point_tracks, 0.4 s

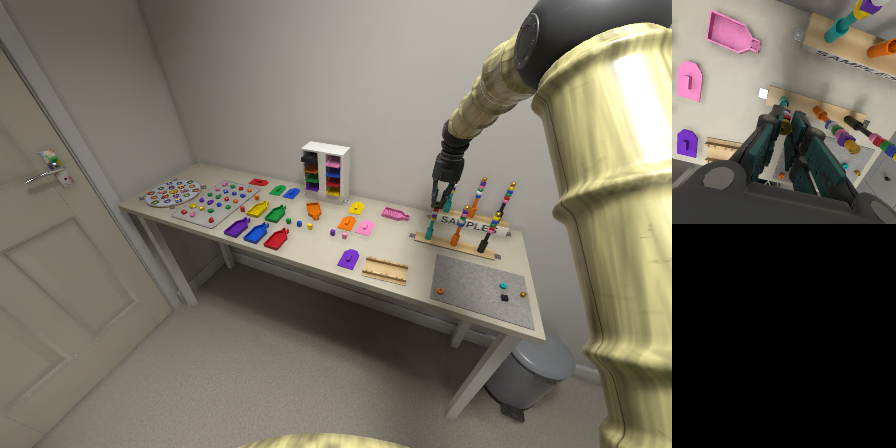R 342 -79 878, 0 78 62, 93 23 -30, 13. Camera 1456, 0 -79 -62
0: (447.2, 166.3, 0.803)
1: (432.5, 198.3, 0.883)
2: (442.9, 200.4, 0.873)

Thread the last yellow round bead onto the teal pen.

0: (446.8, 168.2, 0.807)
1: (429.9, 199.4, 0.889)
2: (444.7, 202.4, 0.875)
